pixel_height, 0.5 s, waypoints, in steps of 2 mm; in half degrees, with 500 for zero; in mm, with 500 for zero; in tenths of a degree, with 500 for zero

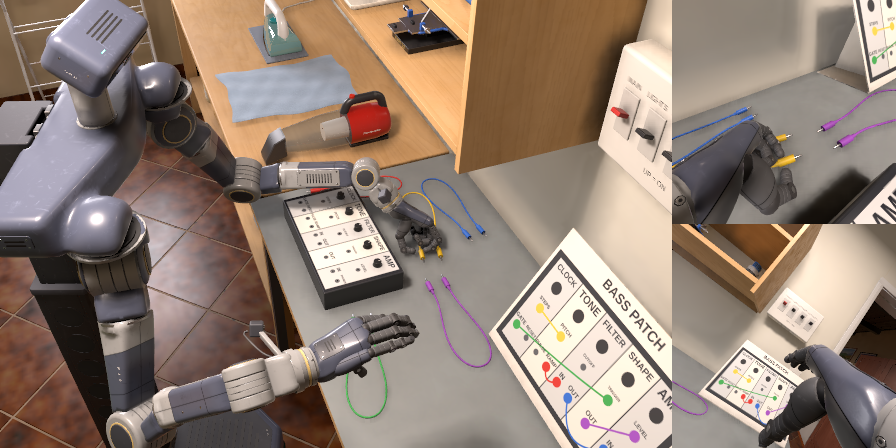R 46 921 715, 68 67 31, 61 -74 27, 96, tips 15 -12 123, 21 106 124, 4 106 125, -13 107 122, -28 104 102. L 162 1201 1207, 5 87 -49, -99 0 -10, 8, tips 17 -30 107, 18 -63 108, 7 -44 75, -10 -41 66, -22 -39 60. Base. Camera 2053, -2 67 74, 100 3 0

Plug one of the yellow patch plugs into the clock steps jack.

R382347566r500500500 L419255424500500500501t501501499i500500500m500500500r500500500l500500499 B500500500
